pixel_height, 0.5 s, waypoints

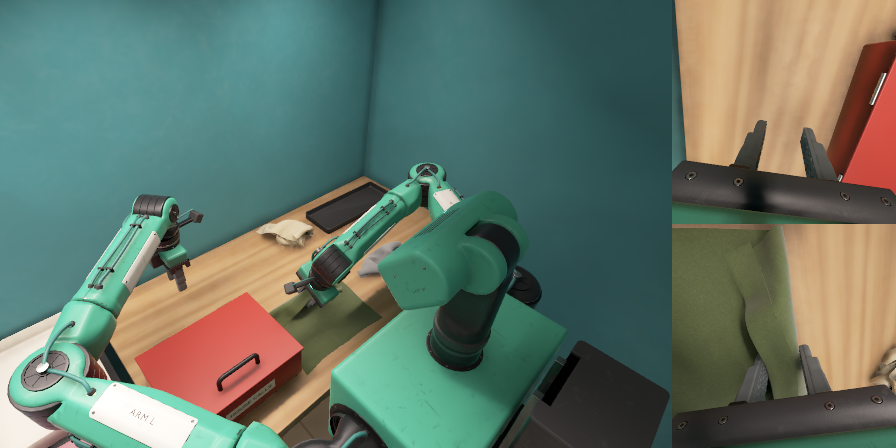R -52 810 730, -31 89 33, -61 -46 65, 35. L -366 709 682, 0 100 1, 70 0 -72, 40. Base. Camera 841, 2 61 79, 100 -3 0

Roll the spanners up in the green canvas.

R302290040529500527494 L176279132500500500500 B500500500
